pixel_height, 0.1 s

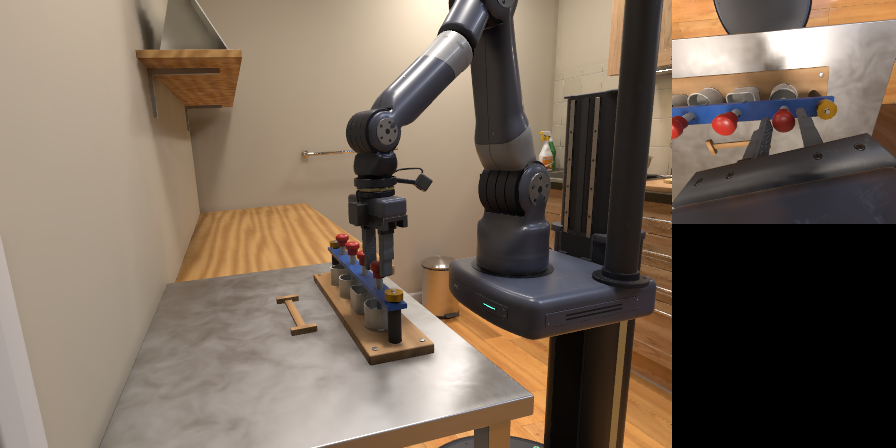R 60 215 677, 0 100 0, 46 0 -89, 37. Base. Camera 342, -1 20 98, 100 6 0

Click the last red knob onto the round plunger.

R377265127500500500507 B500500500
